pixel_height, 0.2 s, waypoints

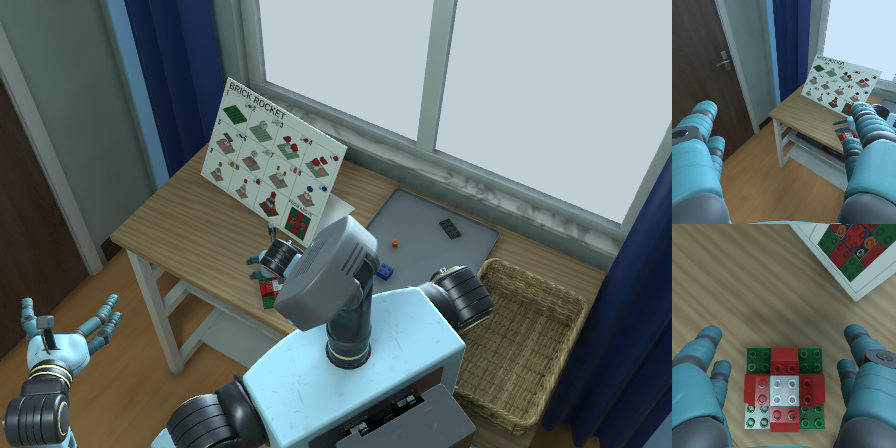R -148 1408 1055, -13 83 54, 97 0 23, 107, tips 19 -62 132, 19 61 133, -19 61 133, -19 -61 133. L -422 955 620, -10 27 96, 99 6 9, 112, tips 19 66 131, 19 -66 131, -19 -66 131, -19 66 131. Base. Camera 1467, 0 76 64, 100 0 0

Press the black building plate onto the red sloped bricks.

R275264059500500500505t500496499i500505498m500505498r500495498 L071311512 B500500500
